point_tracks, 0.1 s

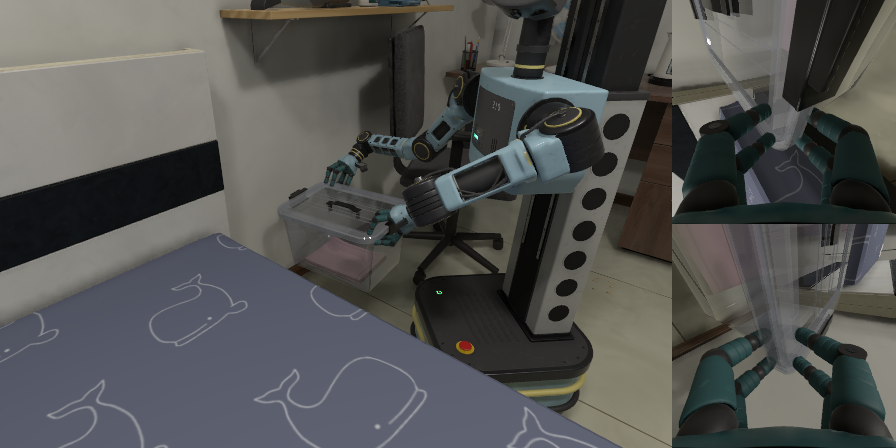R -15 -149 1617, -62 77 -17, -45 -52 -72, 23, tips 18 -20 130, 19 19 130, -19 17 130, -19 -18 131. L 121 30 1283, -72 45 52, 60 78 16, 26, tips 18 22 130, 19 -20 130, -19 -17 130, -19 19 131. Camera 833, 0 -88 -47
0: (350.4, 160.6, 1.637)
1: (333.7, 187.3, 1.632)
2: (328.5, 180.6, 1.601)
3: (0.018, -0.020, 0.130)
4: (0.019, 0.019, 0.130)
5: (-0.019, 0.017, 0.130)
6: (-0.019, -0.018, 0.131)
10: (407.3, 214.5, 1.221)
11: (379.5, 238.9, 1.287)
12: (370.5, 227.0, 1.279)
13: (0.018, 0.022, 0.130)
14: (0.019, -0.020, 0.130)
15: (-0.019, -0.017, 0.130)
16: (-0.019, 0.019, 0.131)

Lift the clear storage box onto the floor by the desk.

0: (350.6, 167.8, 1.649)
1: (333.0, 193.2, 1.640)
2: (329.6, 188.9, 1.620)
3: (0.019, 0.001, 0.121)
4: (0.018, -0.012, 0.114)
5: (-0.020, -0.010, 0.118)
6: (-0.020, 0.018, 0.106)
10: (406.2, 222.5, 1.235)
11: (377.3, 244.7, 1.298)
12: (371.2, 236.7, 1.294)
13: (0.019, 0.002, 0.124)
14: (0.018, 0.017, 0.109)
15: (-0.020, 0.005, 0.121)
16: (-0.020, -0.018, 0.107)
